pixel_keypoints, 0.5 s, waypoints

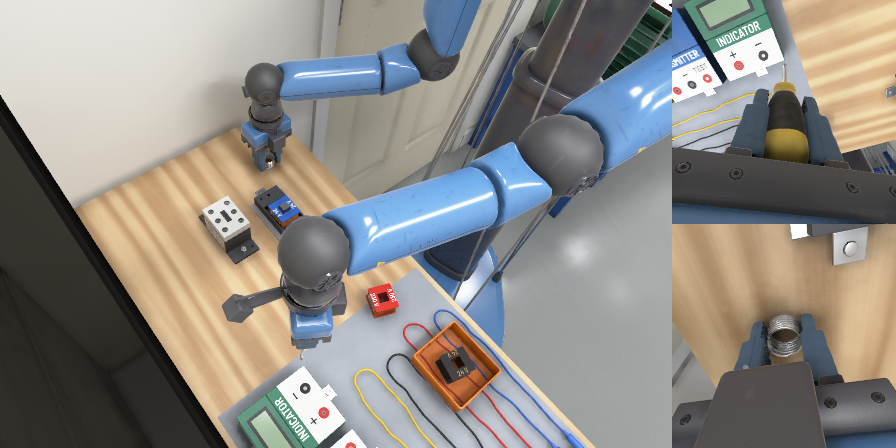R -153 -143 1132, -10 53 85, -76 51 -40, 32. L -43 147 713, -9 53 85, -13 -85 51, 30. Base. Camera 911, 9 -53 -85

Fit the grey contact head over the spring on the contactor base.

R433348466437402464429409475 L472602500468643489469665510 B500500500
